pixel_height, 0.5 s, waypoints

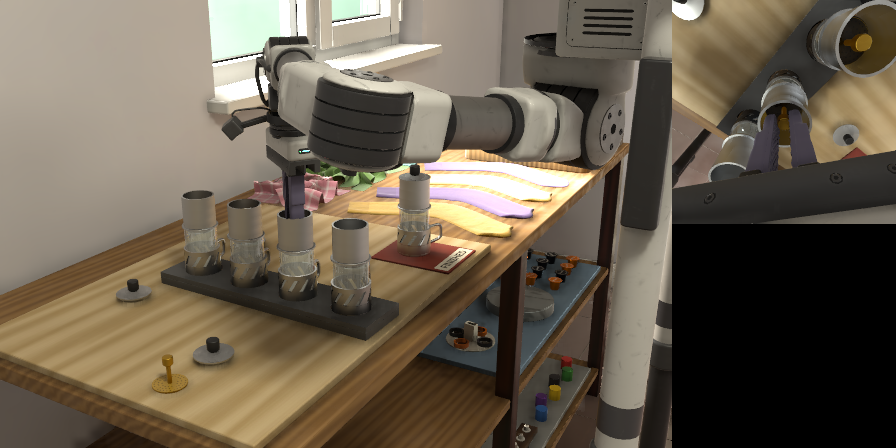R -70 372 1115, 0 100 0, -37 0 93, 13. Base. Camera 540, -1 33 94, 100 2 0

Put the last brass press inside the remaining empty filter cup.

R294212165501501499515 B500500500
